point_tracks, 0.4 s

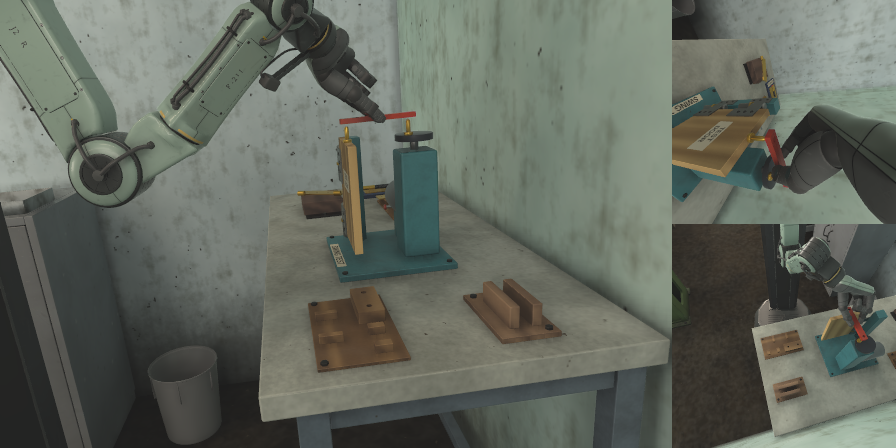R 67 -193 865, 74 60 30, -14 -30 94, 5, tips 20 39 148, 21 73 150, 8 53 76, -13 51 68. Camera 339, -8 -96 -27
0: (321.5, 64.9, 0.829)
1: (374.7, 113.2, 0.853)
2: (371.7, 111.9, 0.877)
3: (0.020, 0.039, 0.148)
4: (0.021, 0.073, 0.150)
5: (0.008, 0.053, 0.076)
6: (-0.013, 0.051, 0.068)

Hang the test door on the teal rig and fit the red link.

0: (321.6, 68.4, 0.826)
1: (374.3, 116.4, 0.856)
2: (371.6, 115.1, 0.875)
3: (0.021, 0.048, 0.146)
4: (0.022, 0.065, 0.147)
